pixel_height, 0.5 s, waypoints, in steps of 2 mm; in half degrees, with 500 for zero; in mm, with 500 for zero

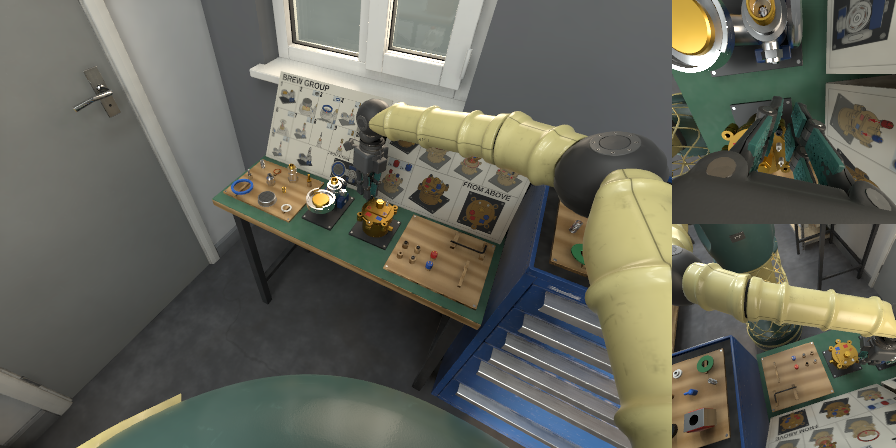R 93 633 711, 0 100 0, 80 0 59, 15. Camera 1473, 0 74 67, 100 0 0

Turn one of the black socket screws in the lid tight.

R369188419500541500485
